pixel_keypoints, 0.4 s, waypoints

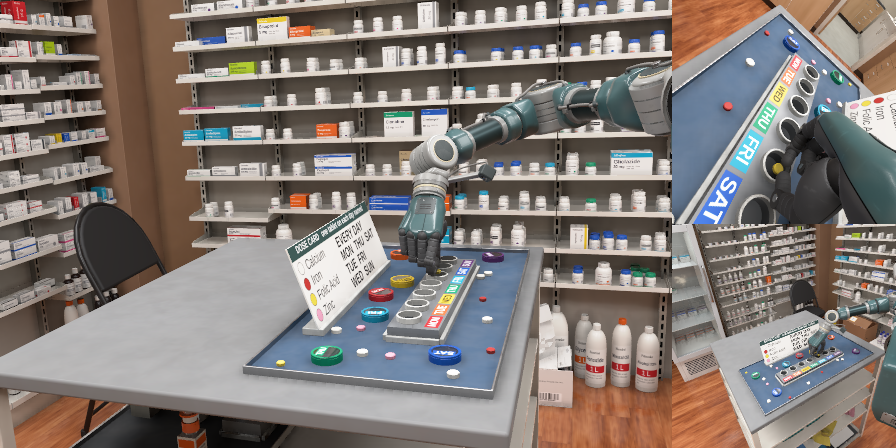R 173 89 1215, 5 97 22, -32 22 -92, 0, tips 17 35 106, 19 56 108, 7 43 68, -10 41 60, -21 41 55. Base. Camera 379, -5 -98 -21

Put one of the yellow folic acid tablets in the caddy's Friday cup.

R586460500588555503585561497t500492502i499509500m500500502r500500502l500500502
